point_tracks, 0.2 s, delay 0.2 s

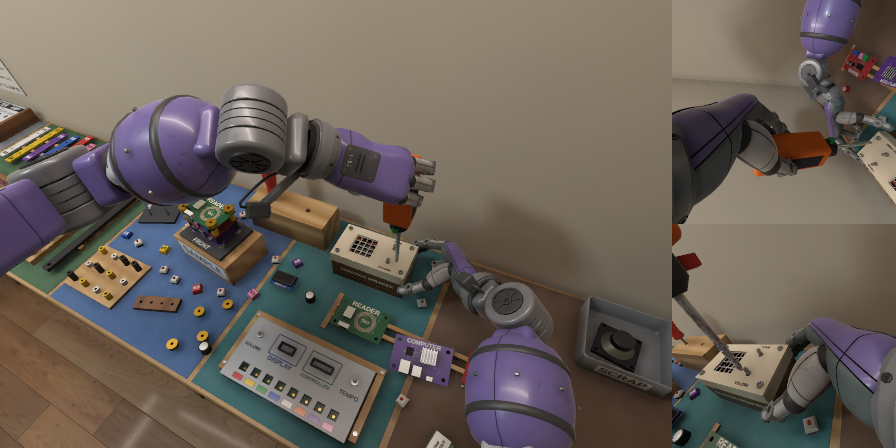R 138 83 703, -71 22 67, 36 -71 61, 85, tips 16 -2 124, 24 99 126, 6 98 125, -10 40 66. L 83 -49 519, 40 0 91, -88 -28 39, 36, tips 12 -25 127, 23 -76 129, 2 -76 131, -17 -75 126. Base. Camera 630, -7 -67 -74
0: (470.8, 257.3, 0.622)
1: (402.3, 290.8, 0.671)
2: (415.8, 246.3, 0.735)
3: (0.016, -0.002, 0.124)
4: (0.024, 0.099, 0.126)
5: (0.006, 0.098, 0.125)
6: (-0.010, 0.040, 0.066)
10: (367.1, 177.4, 0.409)
11: (377.0, 182.0, 0.530)
12: (415.3, 192.0, 0.508)
13: (0.012, -0.025, 0.127)
14: (0.023, -0.076, 0.129)
15: (0.002, -0.076, 0.131)
16: (-0.017, -0.075, 0.126)
base: (0.000, 0.000, 0.000)

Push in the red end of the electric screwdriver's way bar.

0: (497.0, 245.7, 0.578)
1: (421.7, 278.3, 0.630)
2: (433.4, 237.7, 0.687)
3: (0.015, 0.005, 0.125)
4: (0.024, 0.096, 0.126)
5: (0.006, 0.092, 0.125)
10: (328.7, 163.5, 0.410)
11: (362.1, 174.2, 0.523)
12: (387.2, 184.1, 0.504)
13: (0.008, -0.065, 0.112)
14: (0.022, -0.062, 0.128)
15: (0.004, -0.060, 0.127)
16: (-0.014, -0.058, 0.122)
